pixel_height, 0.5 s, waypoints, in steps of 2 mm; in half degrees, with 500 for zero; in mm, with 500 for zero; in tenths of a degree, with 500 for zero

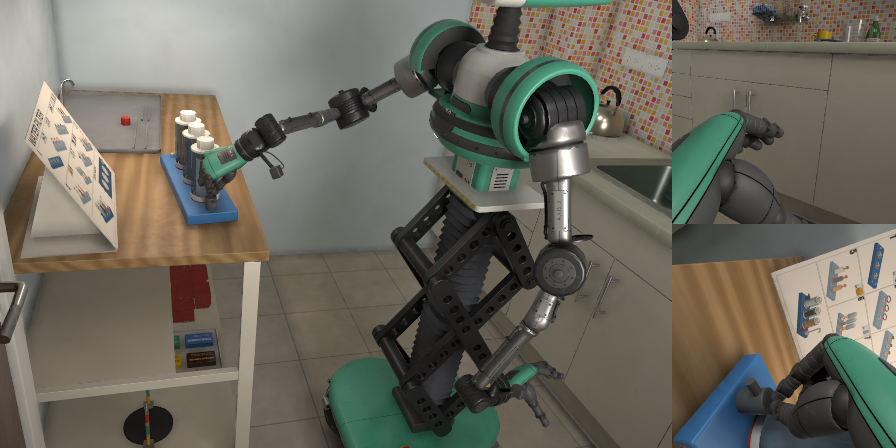R -239 608 1255, -30 87 39, -82 -3 -58, 0, tips 14 40 124, 18 50 125, 6 44 69, -10 40 62, -22 39 56. L 599 881 933, 83 55 -7, -39 48 -78, 96, tips 15 12 123, 21 -106 124, 4 -106 125, -13 -107 122, -28 -104 102. Base. Camera 1532, 6 47 88, 99 -12 0

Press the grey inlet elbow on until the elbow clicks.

R208190462500500501500t501507499i499495498m500501495r500501496l501501497 L550397326500500500500 B500500500
